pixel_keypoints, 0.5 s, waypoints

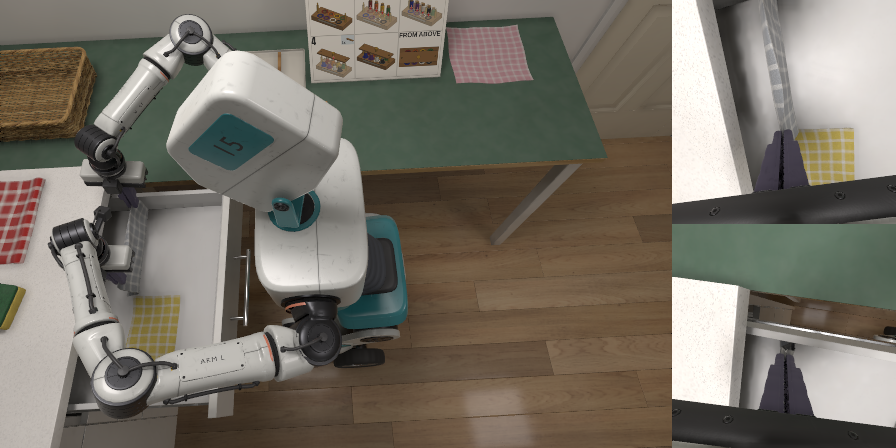R -540 -59 1054, -17 42 89, 98 2 18, 2. L -529 133 970, -17 42 89, 98 2 18, 2. Base. Camera 1002, -2 -40 -92

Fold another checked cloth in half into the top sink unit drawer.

R303438527309472524315472523 L289561530304584525298583526 B500500500
